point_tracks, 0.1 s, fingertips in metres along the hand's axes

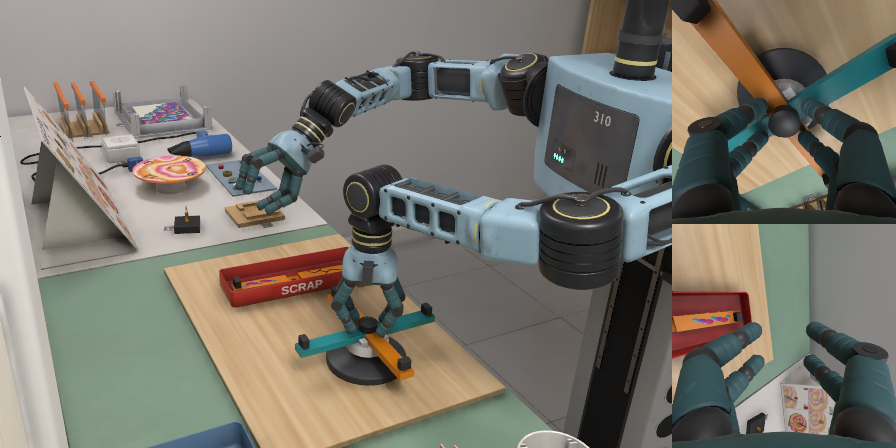R -142 -52 1251, -62 77 -15, -60 -59 -54, 40, tips 19 -28 131, 19 28 131, -19 28 131, -19 -28 131. L 51 152 1097, -2 90 43, 99 8 -12, 28, tips 19 22 131, 19 -22 131, -19 -23 131, -19 22 131. Base. Camera 697, 2 -90 -43
0: (297.7, 143.8, 1.269)
1: (266.7, 204.3, 1.267)
2: (244.6, 184.0, 1.235)
3 thumb: (0.019, -0.028, 0.131)
4 index: (0.019, 0.028, 0.131)
5 middle: (-0.019, 0.028, 0.131)
6 ring: (-0.019, -0.028, 0.131)
10: (370.3, 252.0, 1.045)
11: (382.4, 321.1, 1.094)
12: (351.9, 318.1, 1.100)
13 thumb: (0.019, 0.022, 0.131)
14 index: (0.019, -0.022, 0.131)
15 middle: (-0.019, -0.023, 0.131)
16 ring: (-0.019, 0.022, 0.131)
base: (0.000, 0.000, 0.000)

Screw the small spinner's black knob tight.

0: (297.7, 143.8, 1.269)
1: (266.8, 204.4, 1.267)
2: (244.6, 183.9, 1.235)
4 index: (0.019, 0.029, 0.131)
5 middle: (-0.019, 0.029, 0.131)
10: (370.3, 249.0, 1.043)
11: (383.3, 318.4, 1.091)
12: (351.0, 315.3, 1.097)
13 thumb: (0.018, 0.028, 0.131)
14 index: (0.019, -0.028, 0.131)
15 middle: (-0.019, -0.028, 0.131)
16 ring: (-0.019, 0.028, 0.131)
